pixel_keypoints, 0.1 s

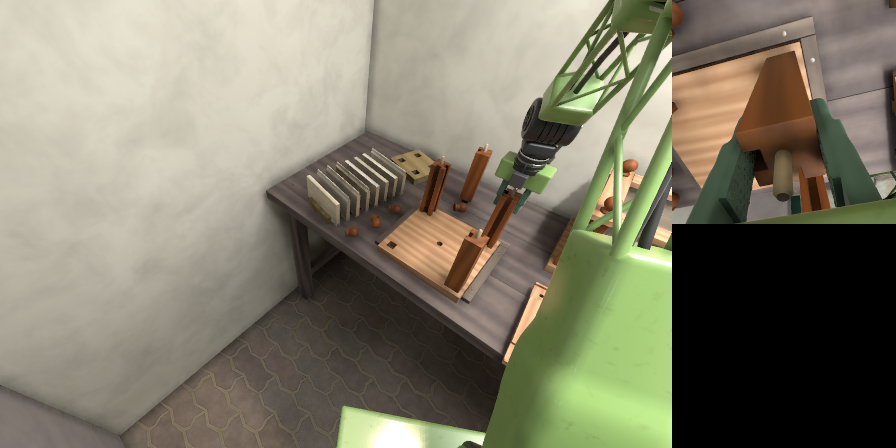R 452 -46 819, 0 69 72, 73 49 -48, 41. Base. Camera 724, 0 -70 -71

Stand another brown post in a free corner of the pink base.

R684427518657474512673486521 B500500500
